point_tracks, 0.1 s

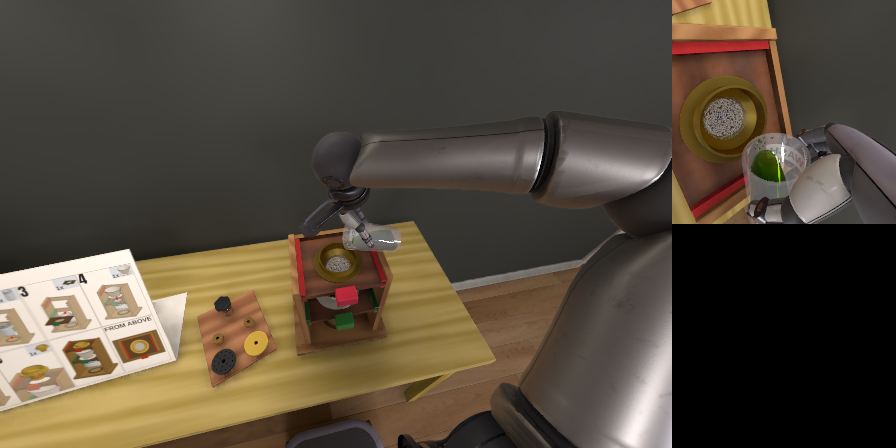R 53 23 468, 50 73 46, -32 -34 88, 48, tips 14 9 104, 18 69 105, 3 70 105, -11 66 102. Base. Head -11 46. Camera 699, 0 -70 -72
0: (330.5, 185.8, 0.413)
1: (369.4, 241.8, 0.438)
2: (355.0, 228.4, 0.498)
3: (0.014, 0.009, 0.104)
4: (0.018, 0.069, 0.105)
5: (0.003, 0.070, 0.105)
6: (-0.011, 0.066, 0.102)
base: (0.000, 0.000, 0.000)
head: (-0.198, 0.799)

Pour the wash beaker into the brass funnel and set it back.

0: (326.8, 189.0, 0.417)
1: (366.4, 241.3, 0.447)
2: (355.9, 230.9, 0.494)
3: (0.016, 0.049, 0.091)
4: (0.017, 0.046, 0.100)
5: (0.004, 0.057, 0.102)
6: (-0.010, 0.059, 0.101)
